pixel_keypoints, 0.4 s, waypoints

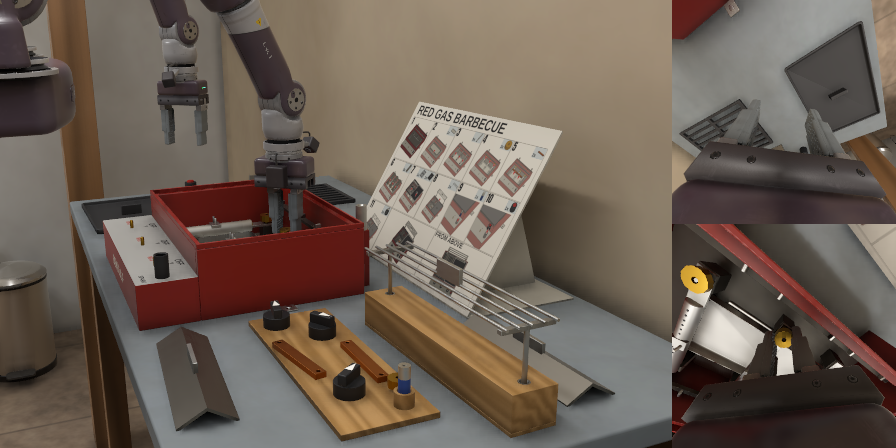R -87 4 1359, 2 96 27, 95 7 -31, 24. L -319 -181 1639, 1 97 26, -96 -6 28, 64. Base. Camera 439, -2 -96 -27

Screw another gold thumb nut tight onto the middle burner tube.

R448401500437498501465502498 L346286500 B500500500
